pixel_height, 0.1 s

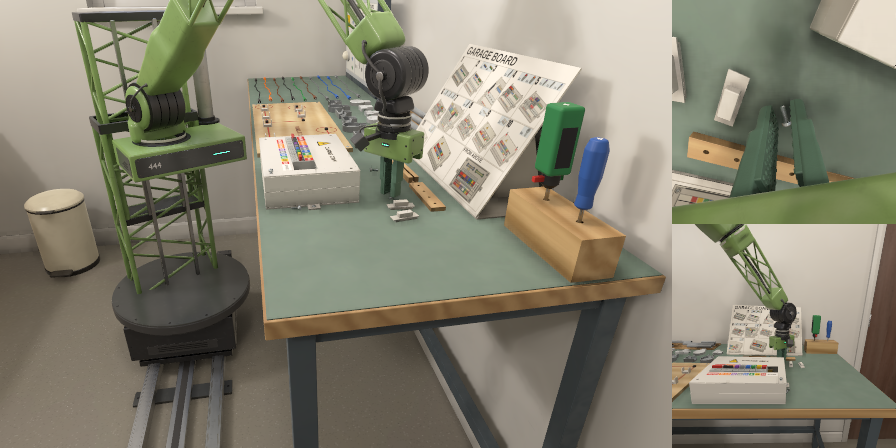R 110 370 871, 0 100 0, -73 0 69, 14. Base. Camera 377, 0 45 90, 100 0 0

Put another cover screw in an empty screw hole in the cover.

R389193012500514500500
